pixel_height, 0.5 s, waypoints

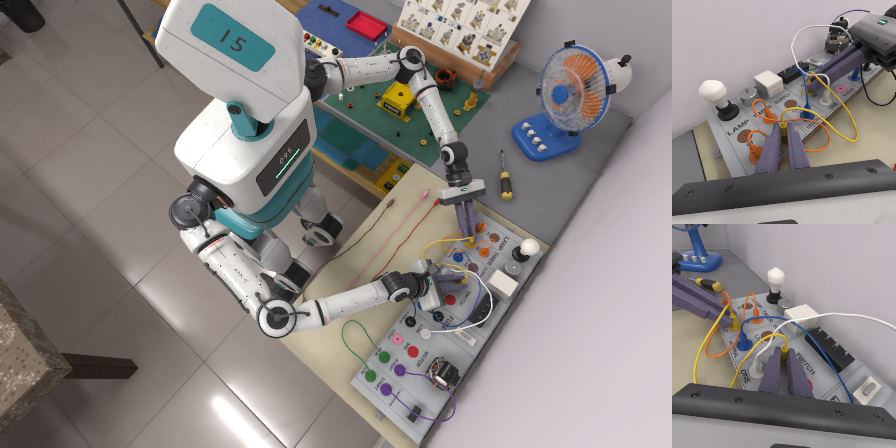R 301 1045 262, 80 57 17, 21 0 -98, 12. L 348 1045 404, 22 57 -79, -97 1 -26, 12. Base. Camera 1096, -5 91 40, 100 6 0

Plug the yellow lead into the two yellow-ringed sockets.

R459282052500500500515 L469236052500500500515
